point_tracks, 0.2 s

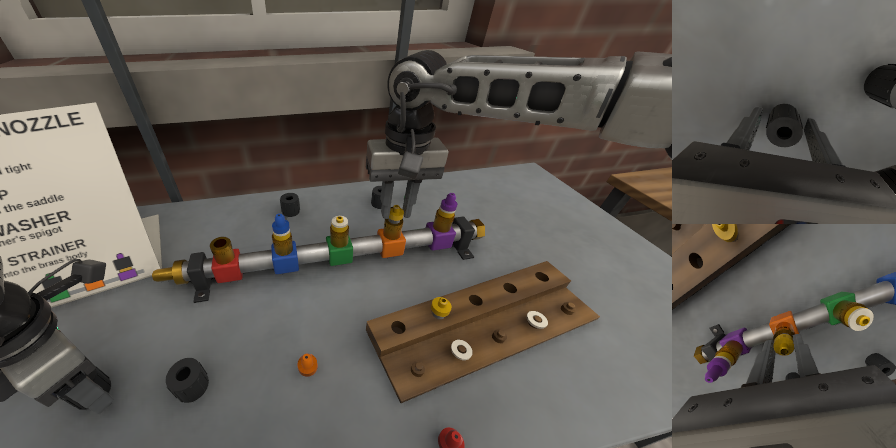R 105 -25 512, 0 76 65, -100 5 -6, 27. L -323 208 380, 0 76 65, 85 34 -40, 60. Base. Camera 1246, 0 -76 -65
0: (406.2, 144.1, 0.434)
1: (408.7, 208.0, 0.514)
2: (382.1, 209.3, 0.511)
10: (19.8, 337.2, 0.302)
11: (101.0, 402.7, 0.364)
12: (68.9, 367.8, 0.396)
base: (0.000, 0.000, 0.000)

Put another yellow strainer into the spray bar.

0: (405.6, 148.3, 0.439)
1: (406.9, 211.1, 0.518)
2: (382.9, 212.2, 0.516)
10: (19.8, 337.2, 0.302)
11: (101.0, 402.8, 0.364)
12: (68.9, 367.8, 0.396)
